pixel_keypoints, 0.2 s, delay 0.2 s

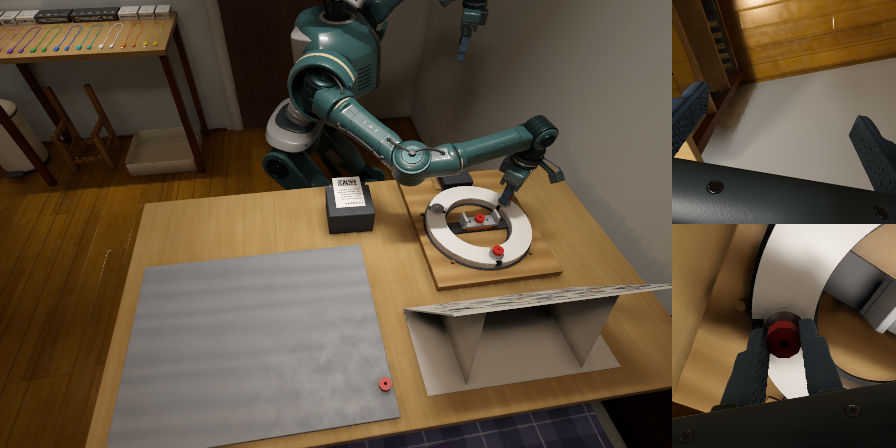R 462 -74 1024, -2 65 76, -64 58 -51, 25. L 388 -541 1166, -1 65 76, 27 -73 63, 110. Base. Camera 792, 1 -65 -76

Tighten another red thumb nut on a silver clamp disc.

R686406499673458488665458511 B500500500
